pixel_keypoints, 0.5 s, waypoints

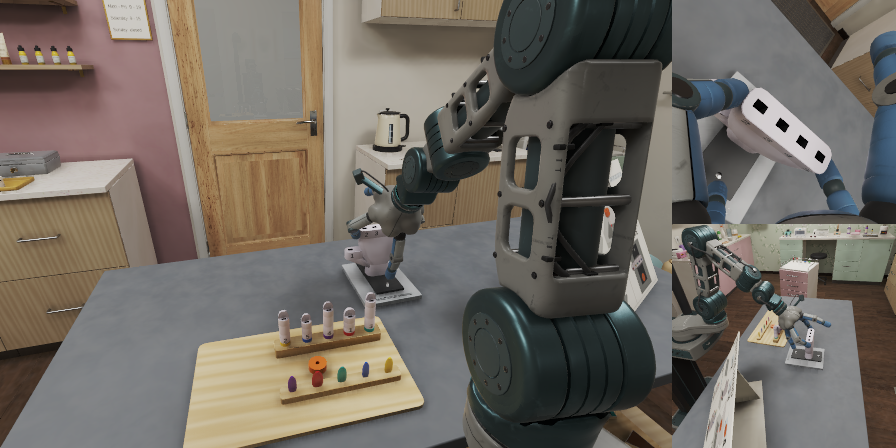R 96 15 776, -19 37 91, 96 -11 25, 87, tips 0 -52 156, 98 0 156, 0 54 157, -98 0 155. Base. Camera 1322, 0 -91 -41

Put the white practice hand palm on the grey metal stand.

R561478501520515502562507500t500498500i501500500m500502500r500500500 B500500500
